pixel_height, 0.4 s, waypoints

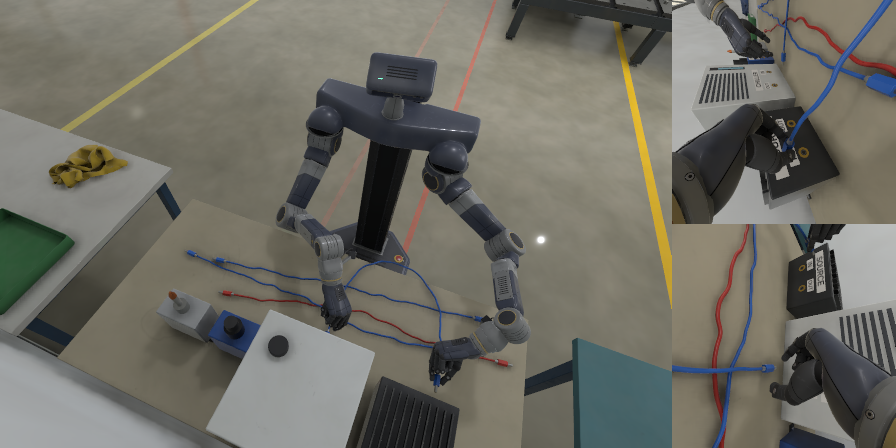R 20 992 352, -35 89 -30, 64 0 -77, 24, tips 15 19 124, 15 74 125, 6 43 74, -10 40 66, -21 39 60. L 307 954 187, -27 67 -69, 93 0 -37, 4, tips 16 -34 124, 16 -60 126, 6 -45 62, -10 -43 56, -22 -42 51. Base. Camera 1058, 3 81 58, 100 -4 0

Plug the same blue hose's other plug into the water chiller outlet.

R328323066496471503492t500506500i500495500m500500500r500500500l500500500 L437377104500500500496t500484495i502516495m500500500r500500500l501500500 B500500500
